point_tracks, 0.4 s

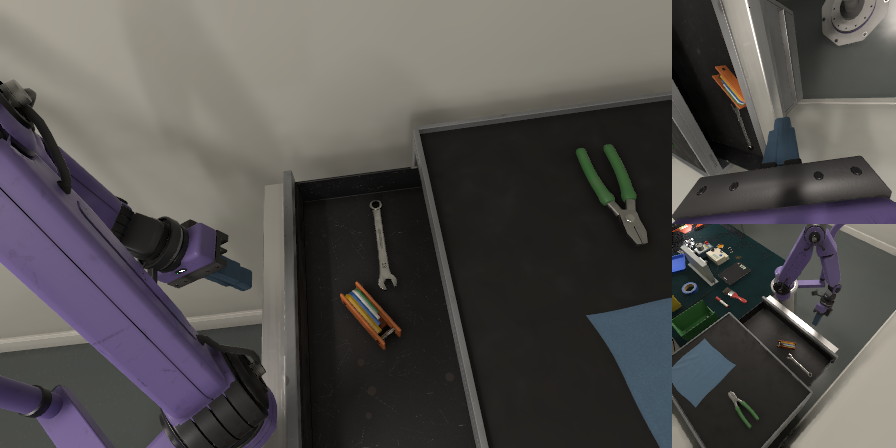R -139 81 685, 58 39 72, -81 36 46, 0. Camera 1553, -12 -52 -85
0: (174.1, 249.4, 0.599)
1: (246.1, 275.9, 0.680)
2: (236.3, 280.0, 0.689)

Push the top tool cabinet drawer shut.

0: (182.2, 262.4, 0.625)
1: (252.0, 285.8, 0.705)
2: (242.8, 289.8, 0.714)
